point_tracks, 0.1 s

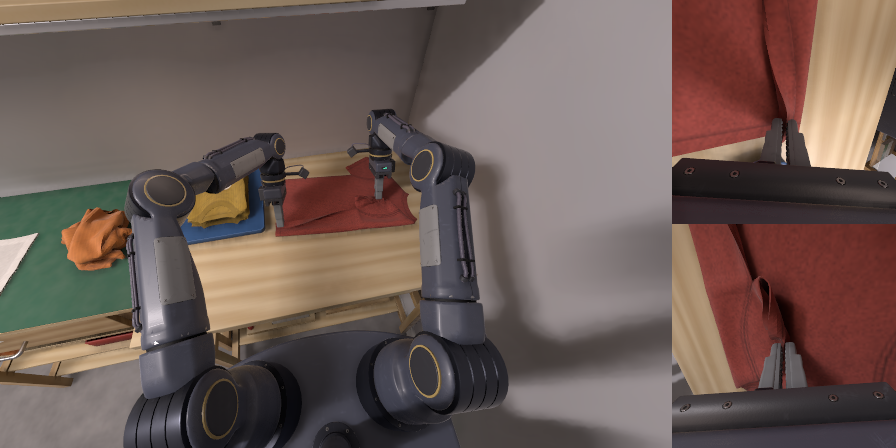R 139 -97 830, 4 87 50, -8 -49 87, 4. L -169 -5 767, 5 91 42, 8 41 -91, 5. Base. Head -9 54. Camera 1451, 0 -58 -82
0: (379.0, 157.2, 0.770)
1: (378.1, 195.0, 0.819)
2: (376.4, 192.2, 0.840)
10: (273.8, 182.8, 0.717)
11: (279.1, 222.9, 0.756)
12: (280.1, 219.6, 0.778)
base: (0.000, 0.000, 0.000)
head: (-0.149, 0.950)

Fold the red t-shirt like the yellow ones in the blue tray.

0: (379.1, 157.3, 0.769)
1: (378.3, 195.3, 0.818)
2: (376.5, 192.1, 0.840)
10: (273.8, 183.0, 0.717)
11: (279.1, 223.1, 0.755)
12: (280.1, 219.6, 0.779)
head: (-0.152, 0.948)
